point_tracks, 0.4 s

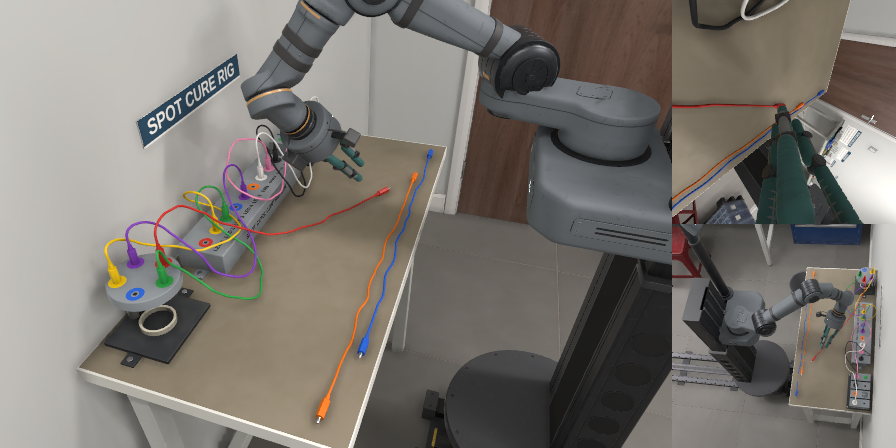R 38 -116 1049, 50 32 80, -31 -80 51, 24. Base. Camera 632, -1 -80 -61
0: (323.3, 142.8, 0.953)
1: (356.1, 176.1, 1.038)
2: (349.4, 160.7, 1.060)
base: (0.000, 0.000, 0.000)

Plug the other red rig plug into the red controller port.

0: (325.6, 152.3, 0.981)
1: (359.6, 183.0, 1.063)
2: (353.6, 167.6, 1.086)
